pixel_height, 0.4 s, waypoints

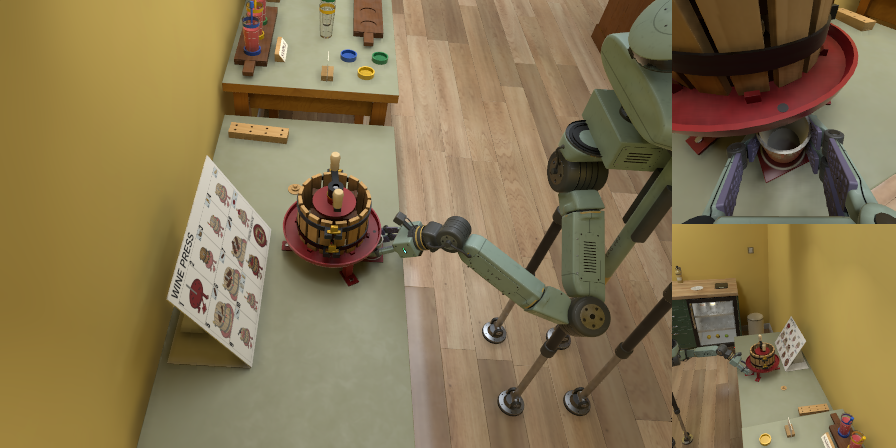R 175 1146 959, -71 61 35, 43 0 90, 52. Base. Camera 1180, 5 74 67, 100 -6 0

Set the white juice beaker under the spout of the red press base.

R372243034500500500512 B500500500
